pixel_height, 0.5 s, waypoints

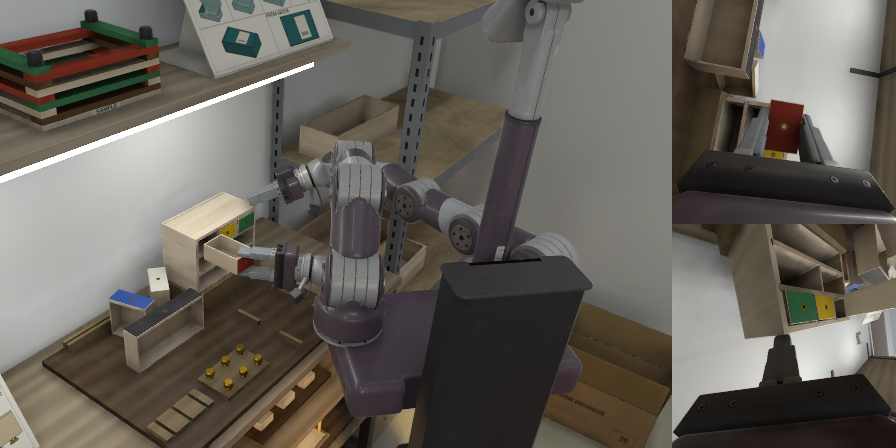R -143 807 1451, -90 38 -20, 21 0 -98, 0. L -140 854 1240, -100 -1 7, 1 -100 0, 40. Base. Camera 1042, 4 51 86, 100 -8 0

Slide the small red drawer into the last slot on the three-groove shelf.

R252200228500500498501 L237257187500500500490 B500500500
